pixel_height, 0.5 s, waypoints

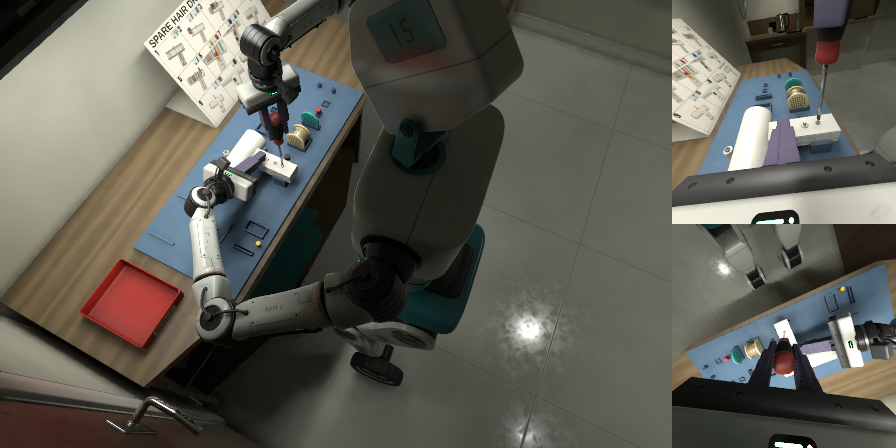R -144 862 671, 0 100 0, -85 0 -52, 29. L -208 1007 693, 41 45 80, 89 0 -46, 0. Base. Camera 1091, 0 90 44, 100 0 0

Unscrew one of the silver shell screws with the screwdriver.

R274130229499634500471 L260157081499500500500 B500500500
